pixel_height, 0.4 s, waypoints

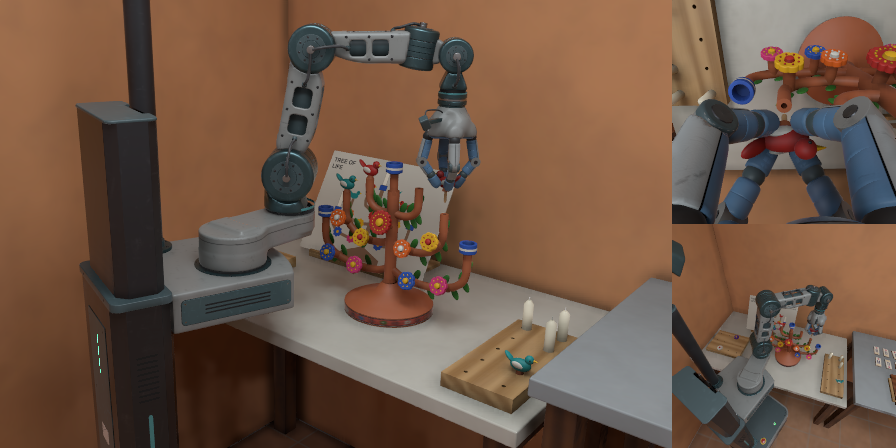R 243 374 1509, 0 100 0, -7 0 100, 20, tips 0 -19 157, 21 0 157, 0 20 157, -21 0 157. Base. Camera 712, 1 30 95, 100 -2 0

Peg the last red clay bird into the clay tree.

R445191313500504500485t500512494i483500491m500482491r517500491 B500500500
